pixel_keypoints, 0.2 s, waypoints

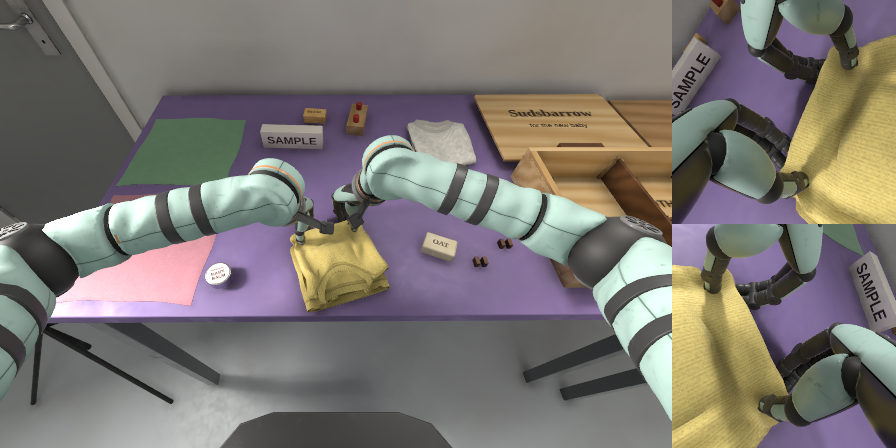R 27 -1 620, 11 69 72, -64 -50 58, 12, tips 13 26 105, 18 51 106, 3 52 105. L -63 22 603, -3 72 69, -16 68 -72, 13, tips 12 -26 104, 17 -53 105, 3 -52 105. Base. Head 0 45. Camera 516, 0 -59 -81

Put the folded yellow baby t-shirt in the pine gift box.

R508429500517504506510496495t500505500i500493499m500495500 L463444499465524504468511494t500496500i500506500m500505500 B500500500 E500500
